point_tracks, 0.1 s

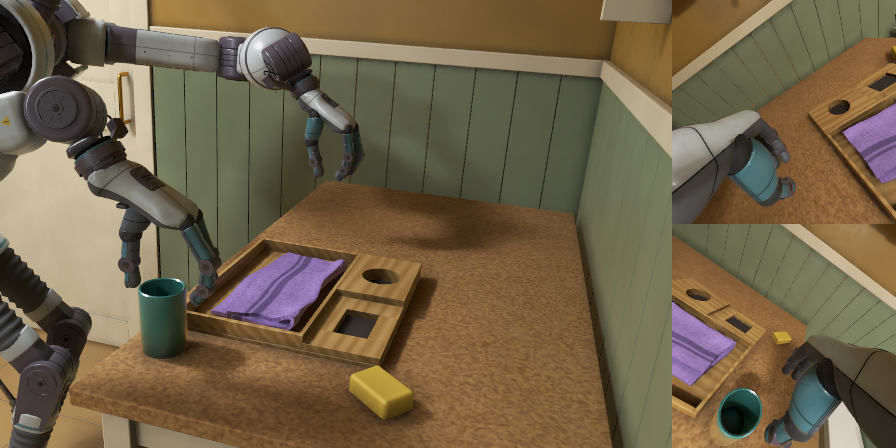R -228 77 868, -4 94 34, 96 13 -26, 85, tips 21 5 154, 30 110 155, 6 111 154. L -12 -115 1370, -6 94 33, -96 -15 25, 27, tips 21 -34 153, 30 -81 154, 6 -82 154. Base. Camera 1362, 6 -94 -33
0: (161.8, 194.8, 0.828)
1: (132.4, 273.7, 0.882)
2: (201.5, 285.8, 0.855)
3: (0.021, 0.005, 0.154)
4: (0.030, 0.110, 0.155)
5: (0.006, 0.111, 0.154)
10: (332.6, 112.5, 1.331)
11: (318.8, 167.4, 1.376)
12: (339.7, 170.2, 1.364)
13: (0.021, -0.034, 0.153)
14: (0.030, -0.081, 0.154)
15: (0.006, -0.082, 0.154)
base: (0.000, 0.000, 0.000)

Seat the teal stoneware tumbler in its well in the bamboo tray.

0: (161.4, 193.4, 0.833)
1: (132.0, 272.0, 0.887)
2: (200.8, 284.0, 0.860)
10: (332.6, 112.6, 1.330)
11: (318.7, 167.4, 1.376)
12: (339.9, 170.3, 1.364)
13: (0.021, -0.034, 0.154)
14: (0.029, -0.082, 0.155)
